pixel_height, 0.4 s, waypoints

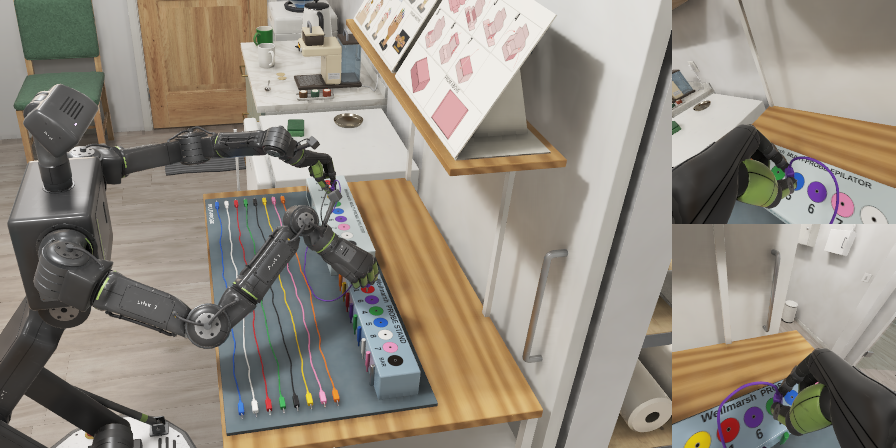R 91 983 1297, 30 90 31, 81 -7 -58, 1, tips 16 35 124, 16 57 125, 6 45 62, -10 43 56, -22 42 51. L 5 984 1714, 39 91 -17, -53 7 -84, 0, tips 15 -37 125, 16 -58 127, 6 -45 63, -10 -43 56, -22 -42 51. Base. Camera 1148, 1 54 84, 100 -2 0

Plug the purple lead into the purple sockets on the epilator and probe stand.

R371286140521510494499t502513496i502488496m500499500r500500500l501499500 L334196138483490486500t502486495i503516494m500500500r500500500l501500500 B500500500
